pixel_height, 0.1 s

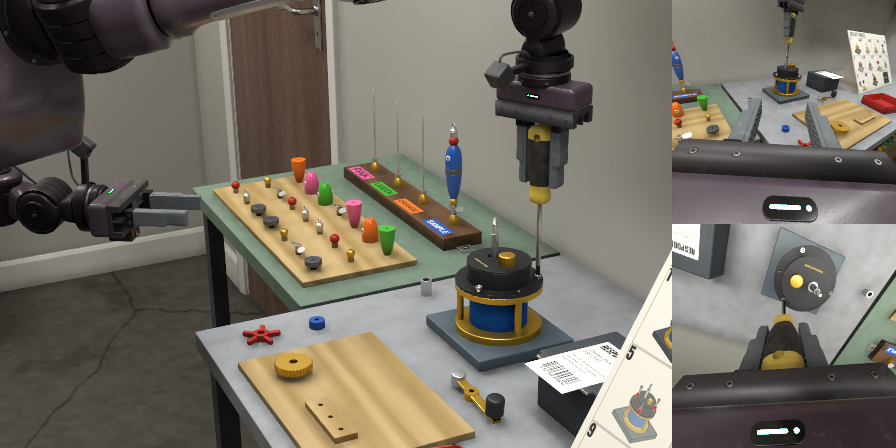R 241 462 1332, 0 100 0, -74 0 67, 33. L -226 533 1443, 98 -1 -20, -20 0 -98, 49. Base. Camera 693, -1 36 93, 100 4 0

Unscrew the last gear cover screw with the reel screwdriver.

R539176228500443500467 L185209159500500500500 B500500500
